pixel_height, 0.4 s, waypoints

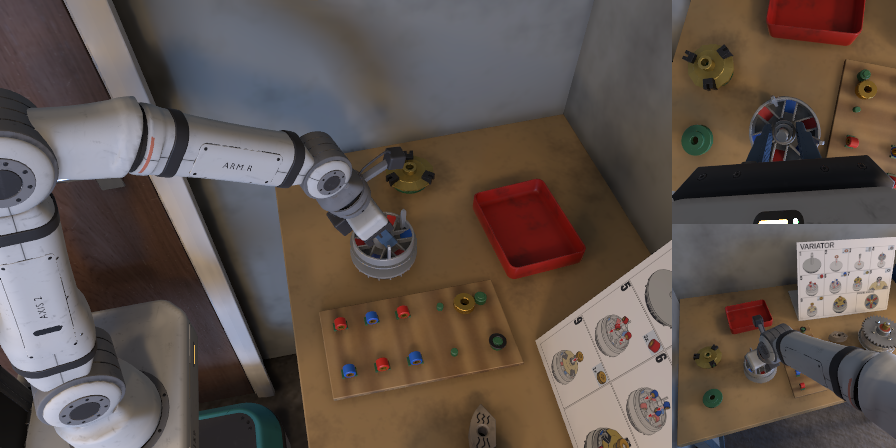R 8 756 588, 36 91 19, 45 1 -89, 33. Camera 829, -7 78 63, 100 9 0

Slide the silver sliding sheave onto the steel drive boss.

R381232073500500500515
